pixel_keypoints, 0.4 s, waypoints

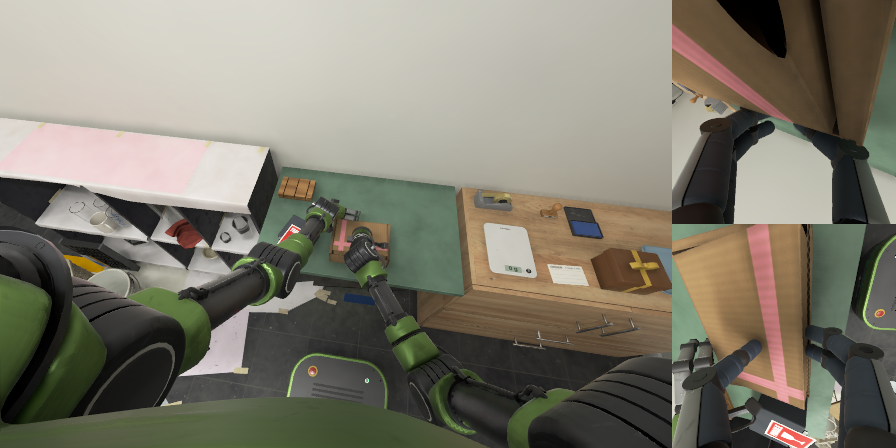R 85 87 982, 3 29 96, -12 95 -28, 47, tips 0 -33 145, 12 31 147, -12 31 146. L 66 -41 1099, 67 9 74, -69 -27 67, 19, tips 0 19 145, 12 -17 146, -12 -17 146. Base. Camera 984, 0 -51 -86

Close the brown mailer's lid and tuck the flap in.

R524528515522531509522550513t500507499i500494499m500495499 L477465481496469483505470472t500503500i500496500m500497500
